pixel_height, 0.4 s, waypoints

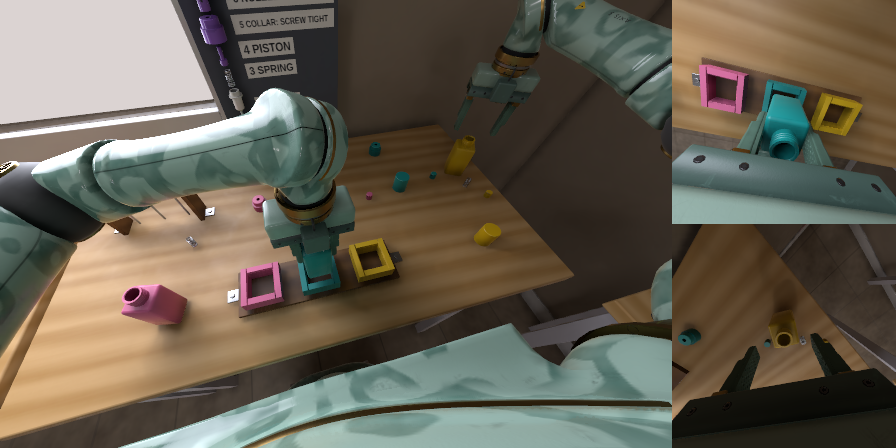R 336 308 497, -1 100 0, 96 1 -28, 72. L -33 334 177, 1 100 0, 97 -1 26, 45. Base. Camera 444, 0 82 57, 100 0 0

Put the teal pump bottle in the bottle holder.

R475126136 L314254097500499500490 B500499501
